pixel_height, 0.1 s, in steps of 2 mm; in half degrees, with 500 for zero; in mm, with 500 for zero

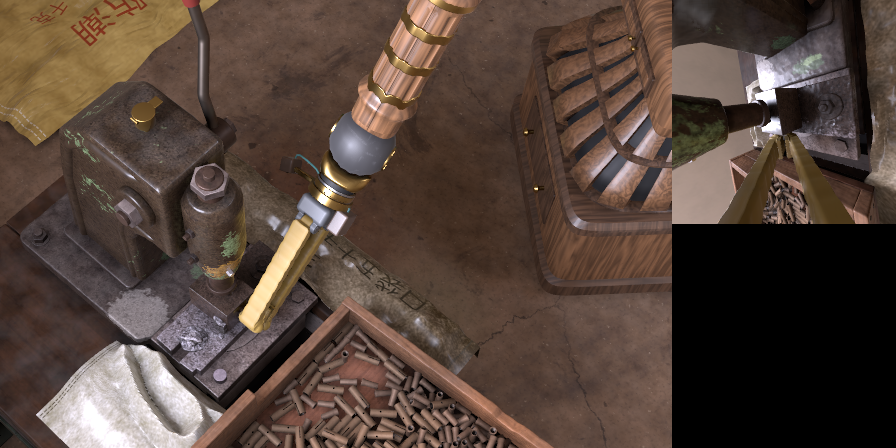R -66 1560 730, -47 70 -54, 46 71 52, 0. Camera 2217, 3 87 50, 100 -3 0

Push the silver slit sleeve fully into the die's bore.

R258314329499502499500
